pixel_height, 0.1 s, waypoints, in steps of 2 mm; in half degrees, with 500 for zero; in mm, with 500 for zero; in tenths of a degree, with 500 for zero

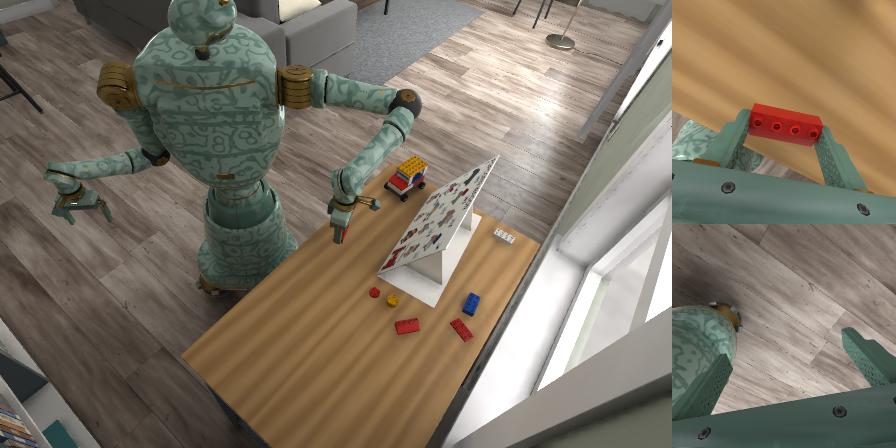R -778 1061 844, 0 100 -1, -99 0 -13, 110. L 69 919 720, -1 100 -1, -32 -1 -95, 63. Base. Camera 1741, 4 78 63, 100 -6 0

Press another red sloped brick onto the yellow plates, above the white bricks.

R090218340500498499500 L353217416502478500490 B500500500
